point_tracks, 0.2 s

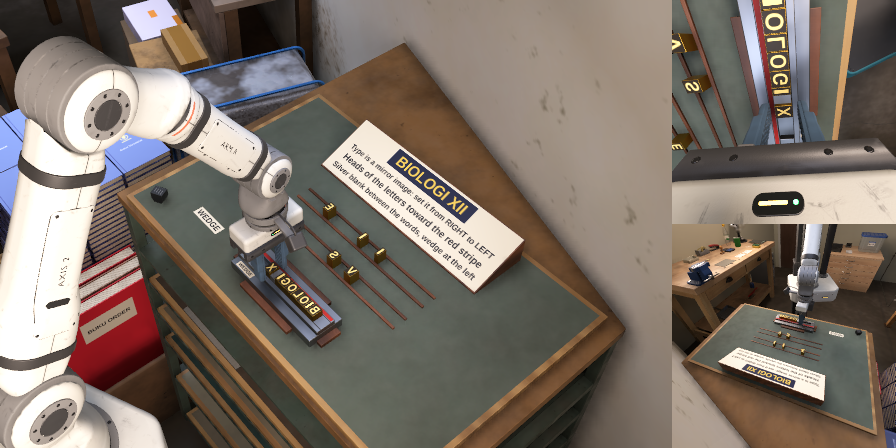R -107 69 1328, 0 67 75, -77 48 -43, 32. Camera 1092, 0 -67 -75
0: (265.0, 216.1, 1.239)
1: (282.2, 257.5, 1.340)
2: (256.7, 273.4, 1.317)

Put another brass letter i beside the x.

0: (264.7, 213.0, 1.234)
1: (282.1, 254.8, 1.335)
2: (256.5, 270.7, 1.312)
